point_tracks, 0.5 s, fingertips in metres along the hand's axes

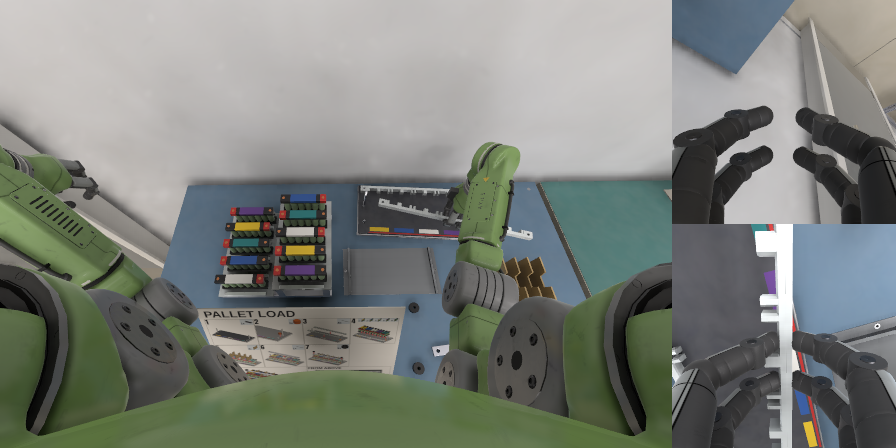R 352 -16 816, 0 48 88, -25 85 -46, 4, tips 18 -9 146, 18 11 145, -18 11 145, -18 -9 146. L -518 -62 528, -32 7 94, -76 57 -30, 17, tips 18 16 146, 18 -17 147, -18 -17 146, -18 16 146. Base. Head 0 62. Camera 820, 0 -47 -88
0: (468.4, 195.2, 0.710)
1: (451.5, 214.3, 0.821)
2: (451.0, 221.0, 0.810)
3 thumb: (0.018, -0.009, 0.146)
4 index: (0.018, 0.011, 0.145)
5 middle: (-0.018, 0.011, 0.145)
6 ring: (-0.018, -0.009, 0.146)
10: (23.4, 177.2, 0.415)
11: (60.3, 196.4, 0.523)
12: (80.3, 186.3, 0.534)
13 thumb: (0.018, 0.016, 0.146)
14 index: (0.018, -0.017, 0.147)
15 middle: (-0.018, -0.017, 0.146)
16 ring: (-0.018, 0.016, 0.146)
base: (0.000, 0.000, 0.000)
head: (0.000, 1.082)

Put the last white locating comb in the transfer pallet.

0: (445.3, 199.9, 0.761)
1: (431.4, 217.5, 0.872)
2: (432.1, 222.9, 0.862)
3 thumb: (0.018, 0.020, 0.128)
4 index: (0.018, -0.028, 0.119)
5 middle: (-0.018, -0.028, 0.119)
6 ring: (-0.018, 0.029, 0.119)
10: (23.2, 177.3, 0.415)
11: (60.1, 196.4, 0.523)
12: (80.1, 186.3, 0.534)
13 thumb: (0.018, 0.016, 0.147)
head: (0.003, 1.081)
